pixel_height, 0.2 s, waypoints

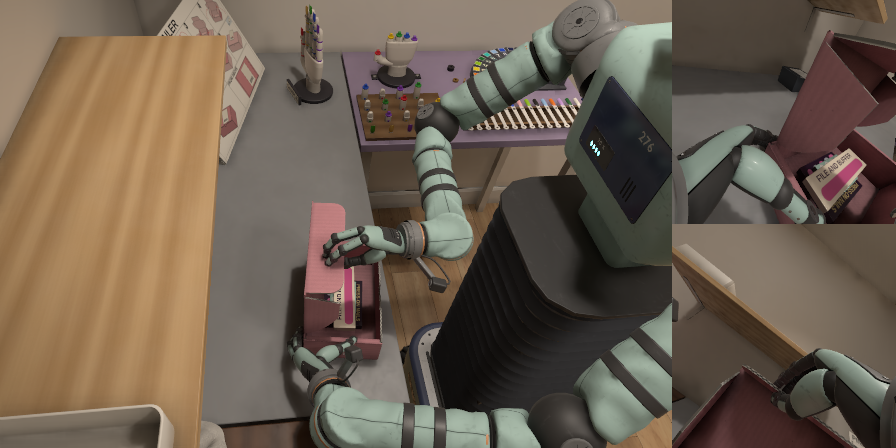R 32 641 442, -82 52 -24, -54 -84 1, 5, tips 13 36 102, 18 52 106, 3 55 106. L 22 779 377, 39 48 79, 92 -27 -29, 81, tips 17 10 102, 18 -89 104, 4 -90 105. Base. Camera 837, 4 77 63, 100 -5 0

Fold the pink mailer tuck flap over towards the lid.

R335266185500500495497t501500499i499501499m500497499 L325337055500500501491t494495500i500500500m500501500 B500500500
